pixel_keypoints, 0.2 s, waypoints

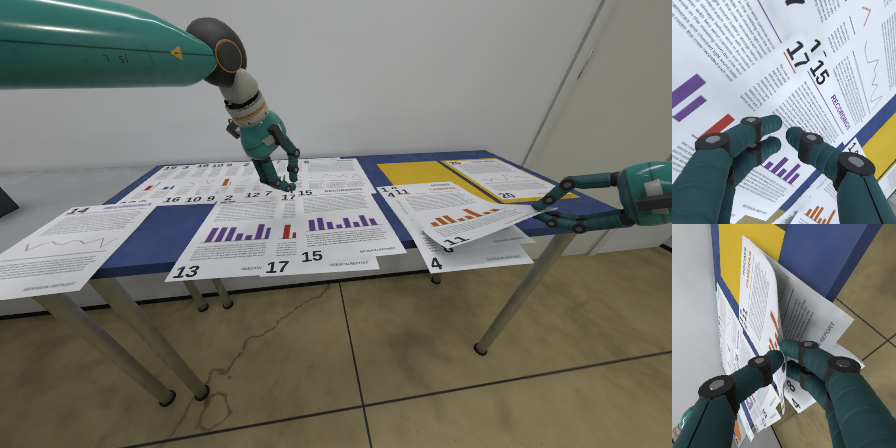R 380 -26 406, -52 14 84, 39 91 9, 0, tips 0 -9 147, 12 4 148, -12 5 148. L -100 -95 482, 24 54 81, 48 -79 38, 3, tips 0 10 145, 12 -10 146, -12 -10 147. Base. Head 0 35. Camera 1042, 0 -82 -57

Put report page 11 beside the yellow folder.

R817478530705496526710510523t500506497i500495498m500495497 L425360500t500500500i500500500m500500500 B500500500
